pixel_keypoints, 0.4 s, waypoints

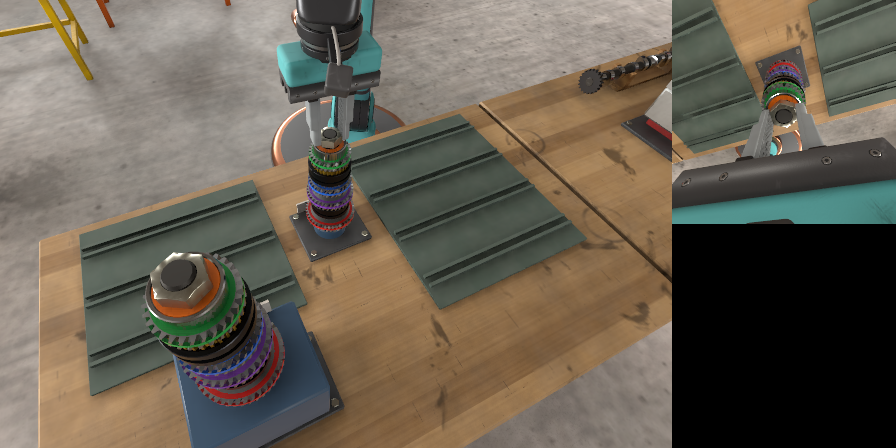R -9 -127 494, -1 57 82, -94 27 -20, 29. Camera 559, 1 -58 -82

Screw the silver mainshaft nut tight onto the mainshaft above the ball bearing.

R493235501514355503472369499
